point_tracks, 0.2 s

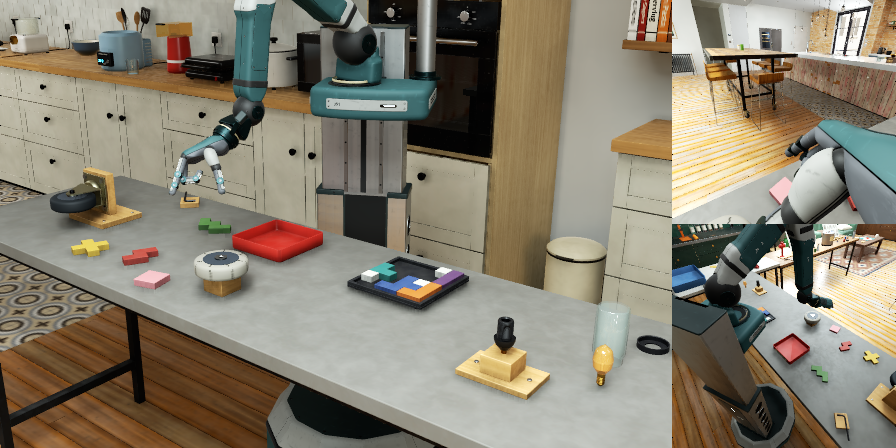R -313 -78 1753, 3 94 -35, -100 2 -3, 66, tips 15 -9 124, 15 101 125, 6 43 74. Base. Camera 1561, -1 -95 -33
0: (197.3, 140.4, 1.795)
1: (214.7, 188.2, 1.754)
2: (176.3, 188.8, 1.751)
3: (0.015, -0.009, 0.124)
4: (0.015, 0.101, 0.125)
5: (0.006, 0.043, 0.074)
base: (0.000, 0.000, 0.000)

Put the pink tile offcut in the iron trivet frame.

0: (188.0, 140.5, 1.776)
1: (205.8, 190.7, 1.753)
2: (172.6, 191.9, 1.745)
3: (0.015, -0.001, 0.125)
4: (0.015, 0.091, 0.125)
